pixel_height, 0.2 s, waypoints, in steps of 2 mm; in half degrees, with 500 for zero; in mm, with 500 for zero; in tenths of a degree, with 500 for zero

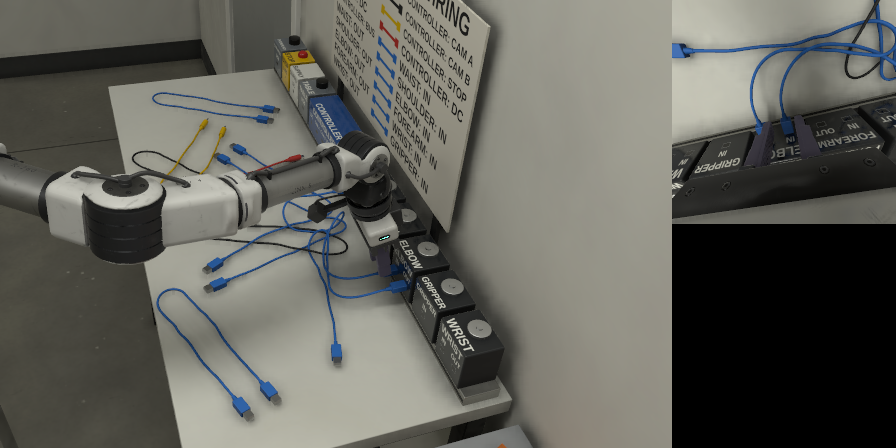R 120 821 901, 21 97 7, -30 0 95, 30. Base. Camera 1696, 4 64 77, 100 -6 0

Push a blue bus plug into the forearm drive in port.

R365263443501521504500
